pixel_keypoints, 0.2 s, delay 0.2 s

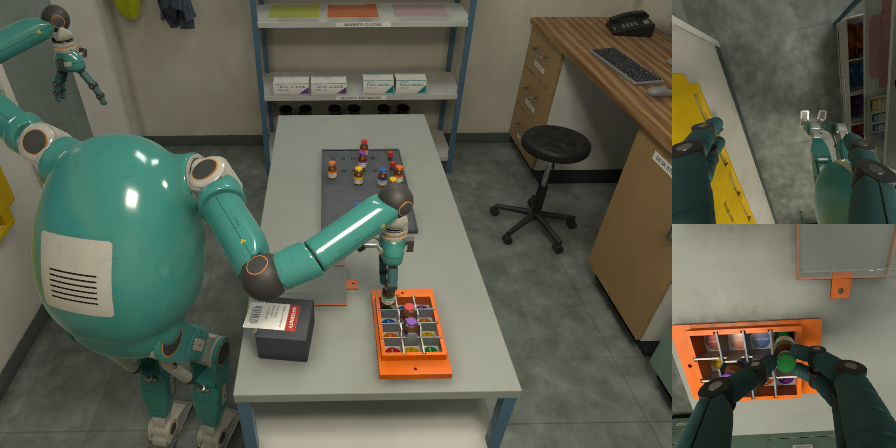R 121 136 1177, 1 78 62, -3 -62 78, 14, tips 0 -16 145, 12 15 146, -12 16 147. L -781 -386 1577, 0 80 61, 97 14 -19, 126, tips 0 75 145, 12 -74 147, -12 -74 147. Base. Camera 1772, 0 -80 -61

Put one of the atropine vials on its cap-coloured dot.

R554543516551605520551596510t500506498i500497499m500493498 L234253500 B500500500
